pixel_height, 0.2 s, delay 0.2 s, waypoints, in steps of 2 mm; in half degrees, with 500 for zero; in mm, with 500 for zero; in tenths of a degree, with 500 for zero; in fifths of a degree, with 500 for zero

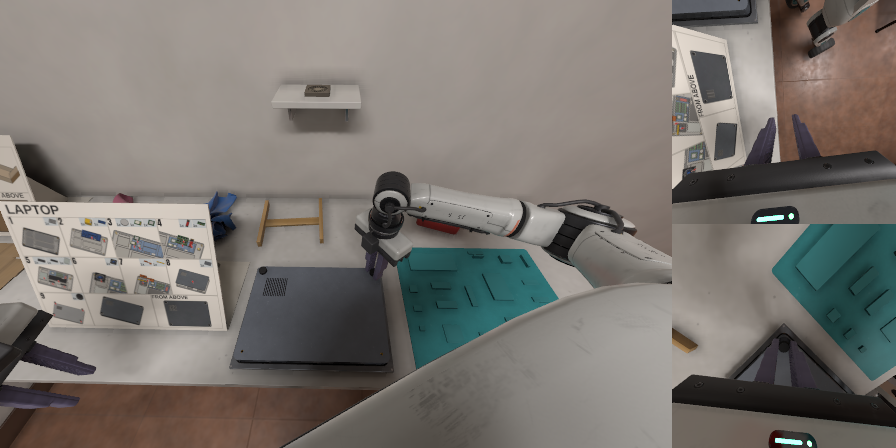R 99 524 323, 0 100 0, 58 0 -81, 20. L -423 451 65, 0 100 0, 8 0 -100, 31. Base. Head -24 47. Camera 1369, 0 73 68, 100 0 0

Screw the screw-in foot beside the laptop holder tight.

R373270423500500500511 L073384459500500500500 B500500500
